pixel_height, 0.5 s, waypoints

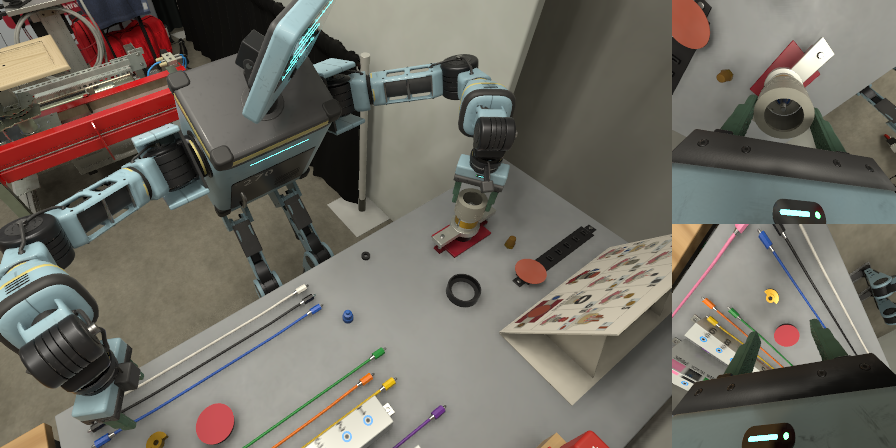R -374 703 209, 0 100 0, -15 0 99, 70. L 315 745 688, 0 100 0, -92 0 40, 71. Base. Camera 884, -3 77 64, 100 4 0

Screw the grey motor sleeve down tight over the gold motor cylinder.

R130398182 L470204125500500500490 B500500500
